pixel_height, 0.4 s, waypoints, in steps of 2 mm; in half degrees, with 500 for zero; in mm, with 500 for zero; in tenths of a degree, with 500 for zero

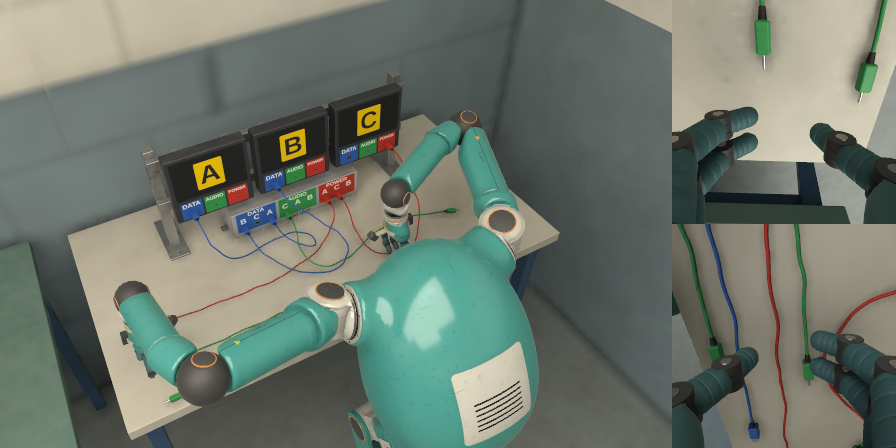R 152 1195 1093, 9 99 6, -47 -1 88, 40, tips 0 -29 145, 12 28 146, -12 28 146. L -460 1200 757, -9 100 -4, 46 0 -89, 40, tips 0 29 145, 12 -28 146, -12 -28 147. Base. Camera 2087, -1 70 71, 100 2 0

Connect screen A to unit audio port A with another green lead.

R398253446500500500501t500500500i500500500m500500500 L148362445500500501499t500500500i500500500m500500500 B431474500
